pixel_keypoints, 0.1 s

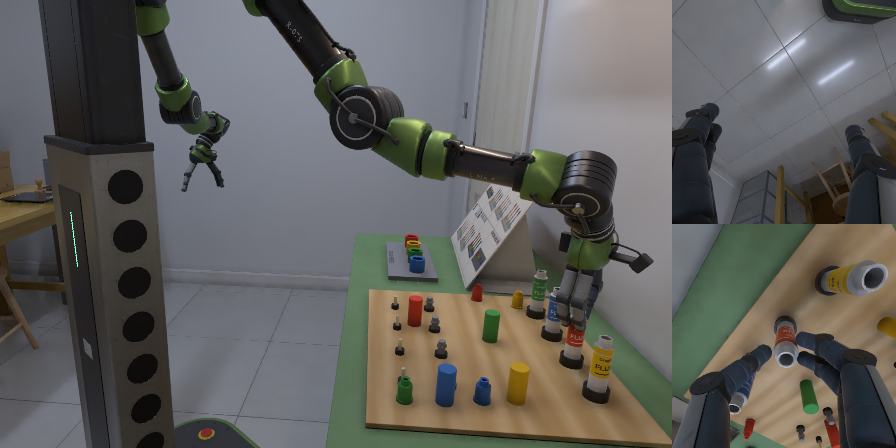R 397 150 771, -2 96 26, -74 16 -66, 25, tips 0 -22 145, 12 21 147, -12 21 147. L -497 -144 1766, -2 97 26, -70 17 -69, 126, tips 0 75 145, 12 -74 147, -12 -74 147. Base. Camera 433, 2 -97 -26

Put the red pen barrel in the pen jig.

R751537503743635499735645507t500505500i500495500m500495500 L365393500349445500384438500 B500500500
